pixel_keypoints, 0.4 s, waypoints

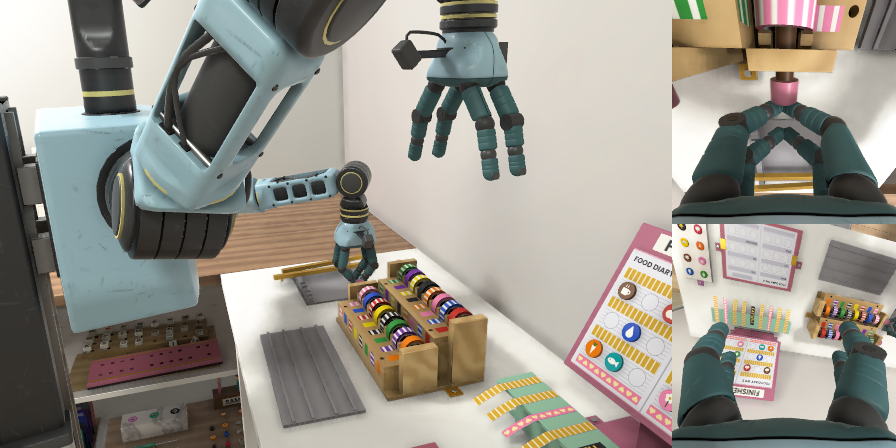R 144 -77 613, 3 95 30, -47 -25 85, 112, tips 19 -66 131, 19 66 131, -19 66 131, -19 -66 131. L 42 118 1168, 2 95 31, -96 11 -27, 0, tips 18 4 130, 19 -6 131, -19 -5 131, -19 5 130. Base. Camera 532, -3 -95 -30

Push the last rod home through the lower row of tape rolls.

R630233495667413496590387496 L519503484515584483526581485t501482490i500528481m500528481r500473481 B500500500
